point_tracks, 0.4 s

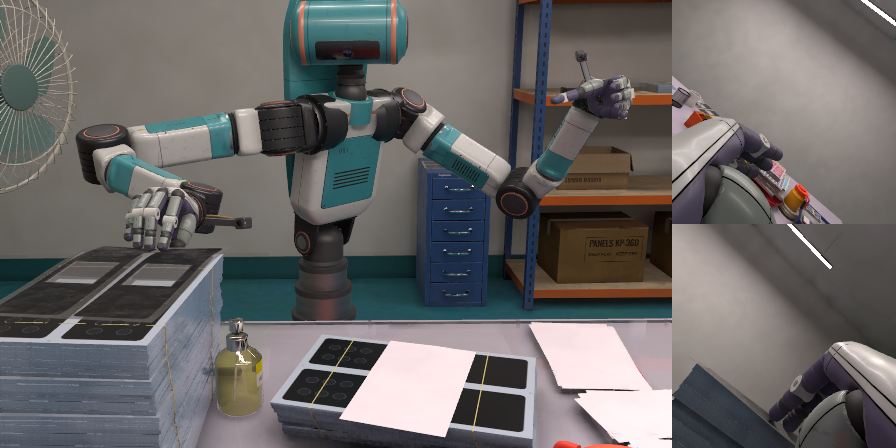R -229 34 917, -7 70 -71, -6 -71 -70, 55, tips 10 -9 122, 21 60 122, 4 61 123, -13 61 120, -28 63 108. L 436 -225 1215, -78 24 -58, -60 -1 80, 93, tips 15 10 122, 21 -103 119, 4 -105 123, -13 -106 119, -28 -102 98. Camera 428, -1 -97 -25
0: (181.3, 187.7, 1.002)
1: (167.1, 267.5, 0.943)
2: (153.8, 228.6, 0.891)
3: (0.010, -0.009, 0.122)
4: (0.021, 0.060, 0.122)
5: (0.004, 0.061, 0.123)
6: (-0.013, 0.061, 0.120)
7: (-0.028, 0.063, 0.108)
10: (622.3, 85.3, 1.285)
11: (557.3, 98.5, 1.261)
12: (614.8, 89.5, 1.170)
13: (0.015, 0.010, 0.122)
14: (0.021, -0.103, 0.119)
15: (0.004, -0.105, 0.123)
16: (-0.013, -0.106, 0.119)
17: (-0.028, -0.102, 0.098)

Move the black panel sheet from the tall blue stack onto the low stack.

0: (181.3, 187.8, 1.001)
1: (164.5, 260.0, 0.932)
2: (156.6, 237.2, 0.901)
3: (0.014, 0.023, 0.125)
4: (0.021, 0.056, 0.121)
5: (0.004, 0.057, 0.123)
6: (-0.013, 0.057, 0.120)
7: (-0.028, 0.059, 0.108)
10: (622.3, 85.4, 1.285)
11: (557.4, 98.7, 1.261)
12: (614.9, 89.6, 1.170)
